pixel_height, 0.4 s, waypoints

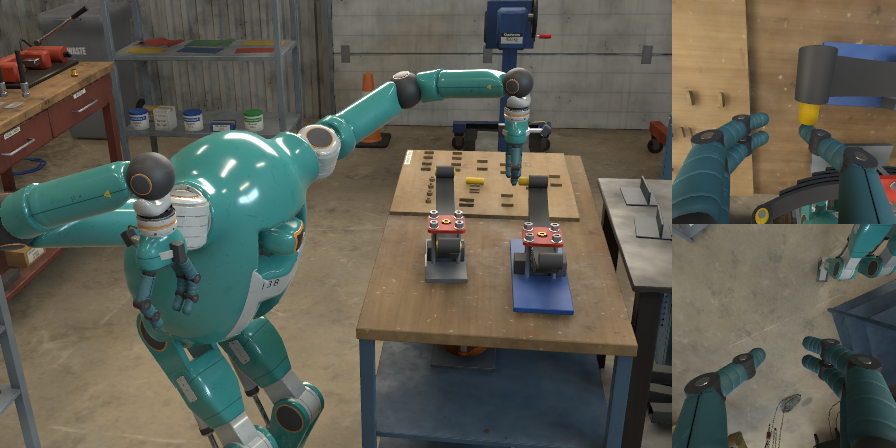R -292 653 1121, 0 100 0, 54 0 84, 40, tips 0 -29 145, 12 28 146, -12 28 146. L 418 730 1873, 1 100 0, -16 0 -99, 32, tips 0 25 145, 12 -25 146, -12 -24 146. Base. Camera 886, -1 41 91, 100 4 0

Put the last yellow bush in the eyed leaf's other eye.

R169311233500500500501t500500500i500500500m500500500 L523174157501500500499t500500500i500500500m500500500 B500500500
